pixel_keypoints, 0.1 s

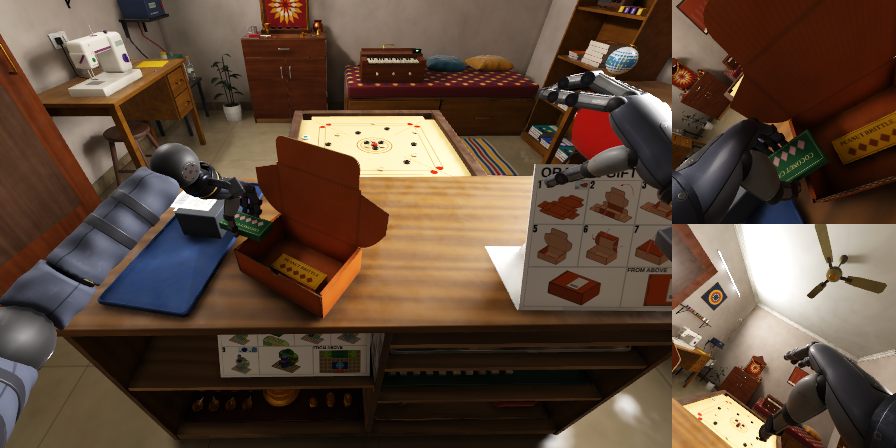R 292 -116 410, -33 -17 93, -18 -96 -23, 96, tips 15 -12 123, 21 104 125, 4 107 125, -13 107 122, -28 104 102. L -205 -4 698, 0 77 64, -43 58 -69, 50, tips 15 -12 124, 21 -77 125, 4 -77 125, -13 -77 121, -28 -90 109. Base. Head 0 40. Camera 557, 0 -77 -64

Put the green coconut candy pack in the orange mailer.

R836352499t500500500i500502500m500500500l500500500 L419437481421516491436494476t500486498i500507499m500504499r500502500l500500500 B500500500
